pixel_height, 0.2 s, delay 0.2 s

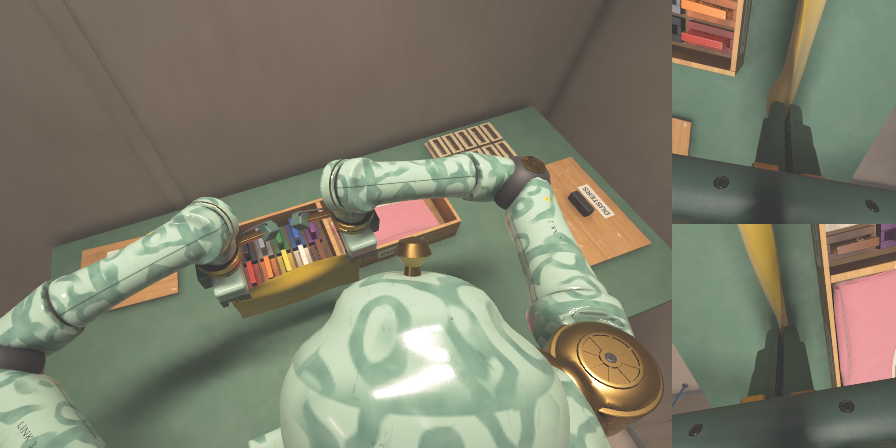R 5 645 351, 0 100 2, -34 -2 94, 2. L -197 645 275, 0 100 -1, 35 -1 -94, 2. Base. Camera 870, -3 84 54, 100 4 0

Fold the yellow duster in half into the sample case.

R354248226500500500498 L245286227500500500498 B500500500
